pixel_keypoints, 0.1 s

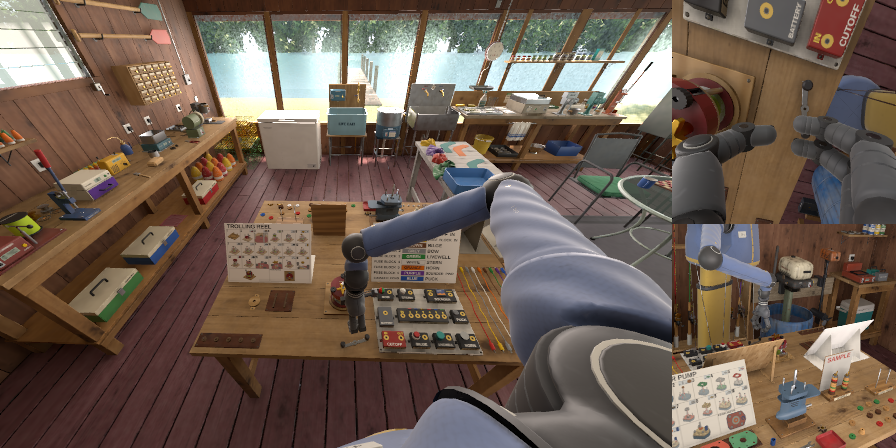R 64 365 865, 0 77 64, 20 62 -76, 18, tips 0 -20 158, 15 20 160, -15 20 160. Base. Camera 934, 0 -77 -63

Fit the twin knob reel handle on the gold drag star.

R520638496516653501521671492t500499501i500501501m500501501 B500500500
